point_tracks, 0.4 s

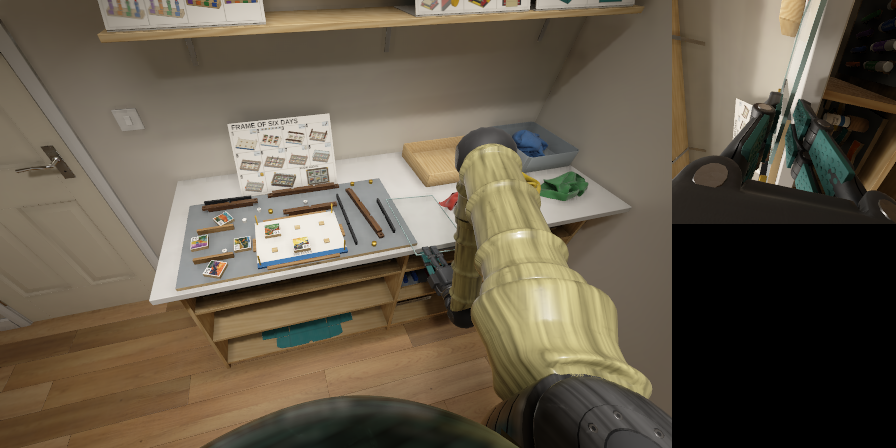R 325 102 1023, -22 -69 69, -8 72 69, 16. Base. Head -24 44. Camera 1651, 0 -72 -70
0: (444.6, 280.9, 0.941)
1: (429.9, 248.9, 1.011)
2: (426.8, 255.6, 1.036)
base: (0.000, 0.000, 0.000)
head: (-0.418, 0.771)

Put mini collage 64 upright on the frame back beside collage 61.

0: (452.0, 285.0, 0.898)
1: (436.7, 251.4, 0.969)
2: (433.3, 258.3, 0.993)
head: (-0.416, 0.771)
